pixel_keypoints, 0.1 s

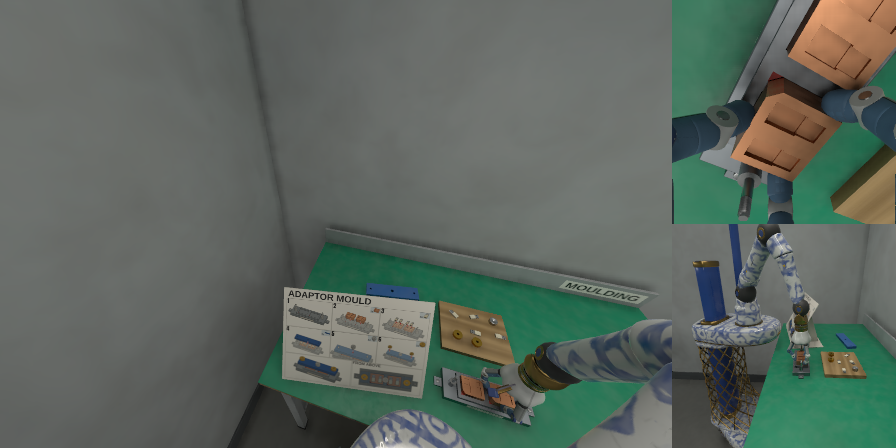R 462 476 623, 1 76 65, 29 -62 73, 51, tips 0 -28 144, 32 16 146, -33 15 146. Base. Camera 813, 0 -78 -63

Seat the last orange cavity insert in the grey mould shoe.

R686733503666772511661737494t500516494i460487480m539488481 B500500500
